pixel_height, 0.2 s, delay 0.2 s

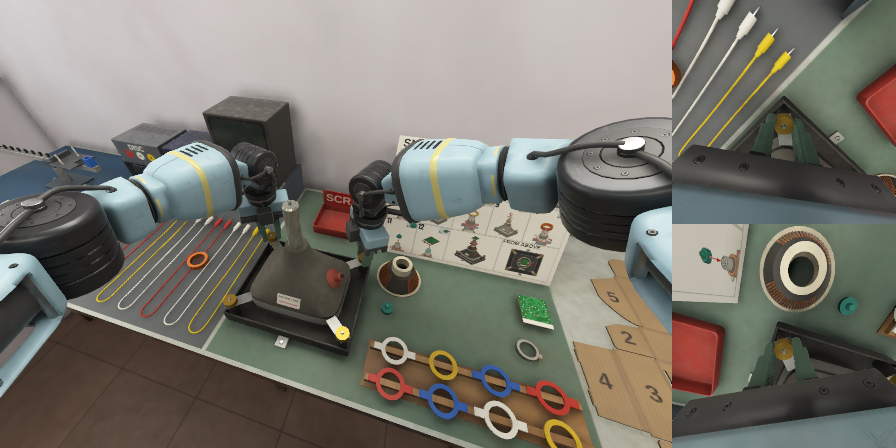R 67 487 390, -1 100 0, 26 0 -97, 23. L -165 486 459, 0 100 0, 97 0 25, 23. Base. Head 0 44. Camera 554, 0 70 72, 100 0 0

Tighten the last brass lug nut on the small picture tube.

R363256066499552500510 L271234068500552500510 B500500500
